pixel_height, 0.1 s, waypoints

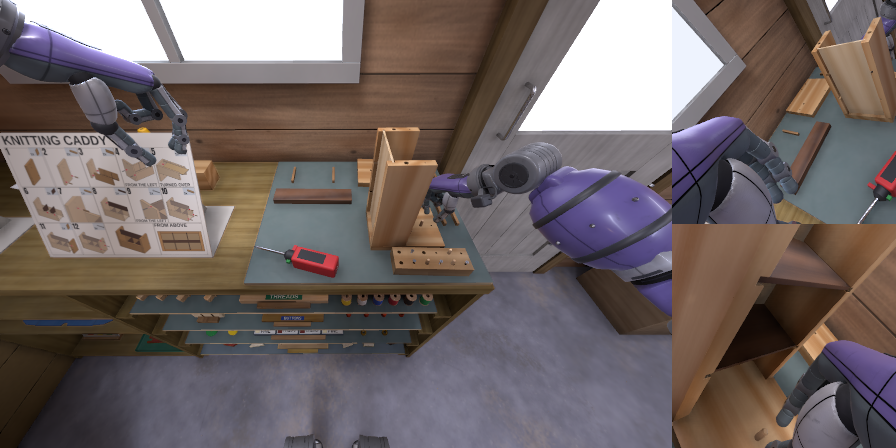R 243 409 390, 0 100 1, -50 -1 86, 7, tips 15 31 125, 15 62 125, 7 43 75, -10 40 66. L -242 166 282, 0 100 0, -58 0 -82, 24, tips 15 -27 124, 24 -66 125, 7 -67 125, -10 -40 66. Base. Head 0 49. Camera 501, 0 75 66, 100 0 0

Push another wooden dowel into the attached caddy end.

R431214087500500500501t500499500i499500500m500500500r500500500 L161149334500500500501t500501500i500500500m500500501r500500500 B500500500 E499499
